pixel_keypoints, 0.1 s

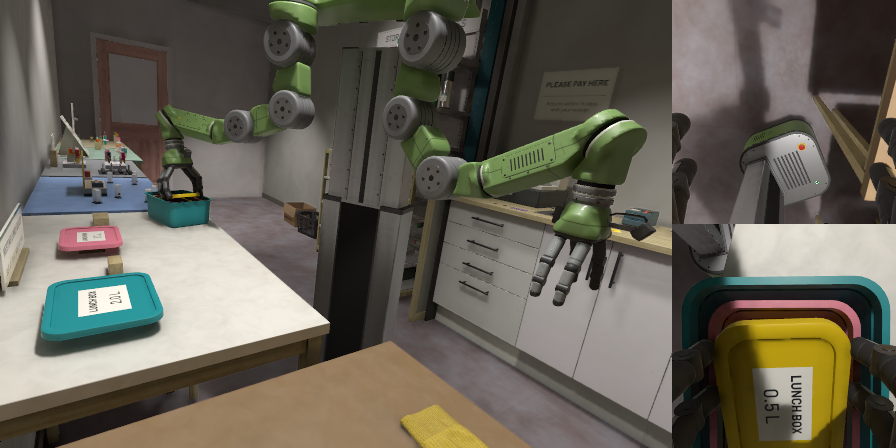R -522 -103 1242, 13 99 6, -63 13 -76, 92, tips 19 -55 148, 18 53 147, -18 54 147, -18 -55 147. L 406 109 642, -10 96 25, -81 7 -59, 126, tips 18 74 147, 18 -74 147, -18 -74 147, -18 74 147. Base. Camera 357, 10 -96 -24

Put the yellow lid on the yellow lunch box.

R341401500360452496333455505t500504500i500494500m500494500r500508500 L747493500
